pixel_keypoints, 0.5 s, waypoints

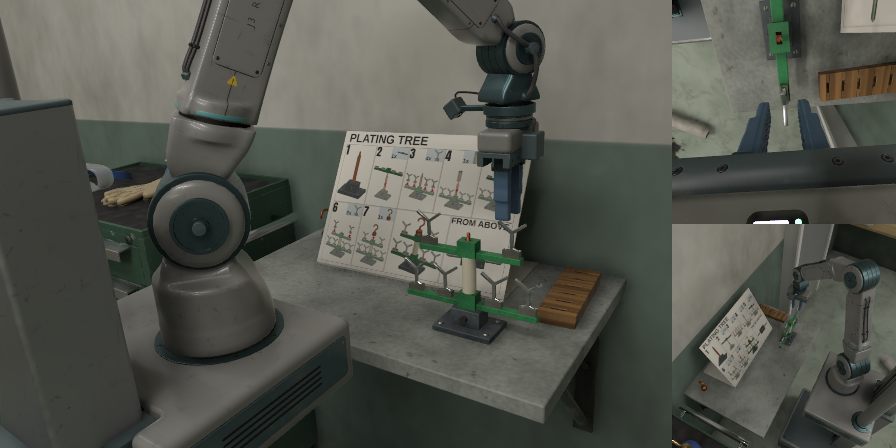R 251 -23 836, 8 95 31, 61 -29 74, 27. Base. Camera 477, -8 -95 -32

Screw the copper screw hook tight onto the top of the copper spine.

R572337646567450642582440636 B500500500
